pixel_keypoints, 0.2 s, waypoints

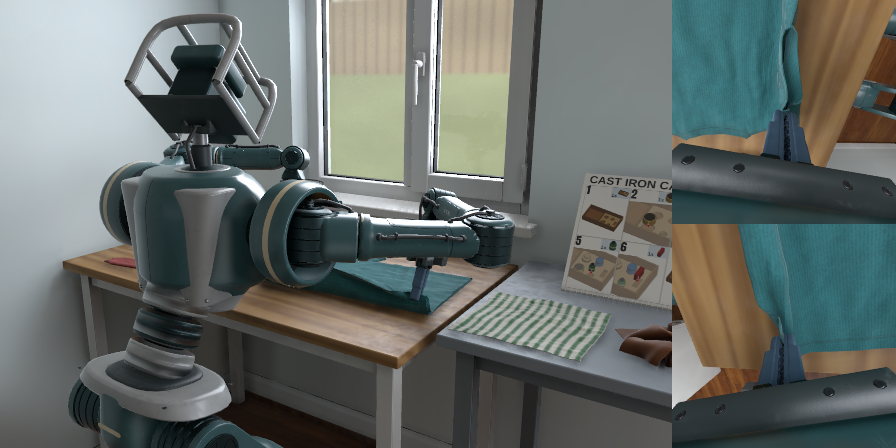R 181 156 1356, -24 97 9, 48 4 88, 3. L -119 43 1534, -8 100 5, -60 -1 -80, 3. Base. Camera 1291, -1 -97 -24

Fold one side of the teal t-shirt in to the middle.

R593524501578602503581601499 L457452504450522501457522505 B500500500
